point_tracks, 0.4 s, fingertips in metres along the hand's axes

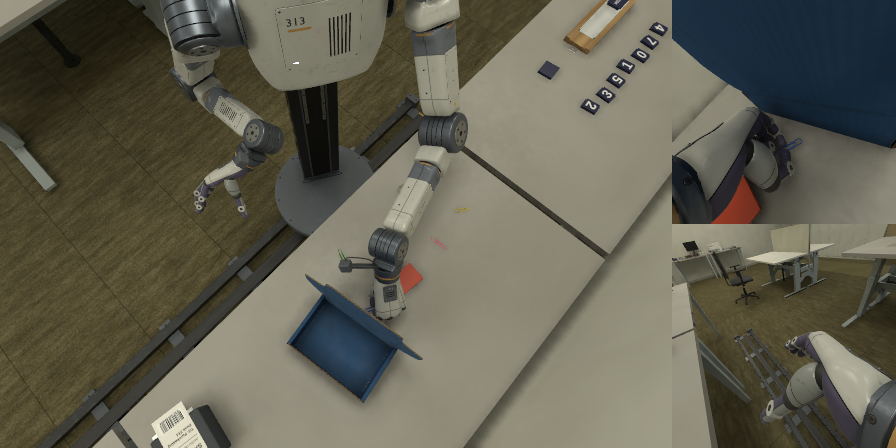R -287 -33 970, -8 89 45, -99 -12 6, 96, tips 15 -12 123, 21 106 124, 4 106 125, -13 107 122, -28 104 102. L 99 222 999, -14 38 91, -23 -91 35, 0, tips 18 -35 106, 19 -55 108, 6 -43 69, -10 -41 61, -22 -40 55. Base. Camera 1013, -2 -33 -94
0: (218.2, 164.2, 0.916)
1: (243.5, 212.6, 0.966)
2: (198.6, 207.3, 0.973)
3 thumb: (0.015, -0.012, 0.123)
4 index: (0.021, 0.106, 0.124)
5 middle: (0.004, 0.106, 0.125)
6 ring: (-0.013, 0.107, 0.122)
7 little: (-0.028, 0.104, 0.102)
10: (385.5, 299.1, 0.890)
11: (372.3, 304.7, 1.003)
12: (374.3, 312.3, 0.996)
13 thumb: (0.018, -0.035, 0.106)
14 index: (0.019, -0.055, 0.108)
15 middle: (0.006, -0.043, 0.069)
16 ring: (-0.010, -0.041, 0.061)
17 little: (-0.022, -0.040, 0.055)
base: (0.000, 0.000, 0.000)

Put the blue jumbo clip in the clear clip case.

10: (387.9, 294.7, 0.863)
11: (374.0, 301.0, 0.976)
12: (376.0, 308.8, 0.969)
13 thumb: (0.018, -0.036, 0.105)
14 index: (0.019, -0.053, 0.107)
16 ring: (-0.010, -0.041, 0.060)
17 little: (-0.021, -0.040, 0.055)
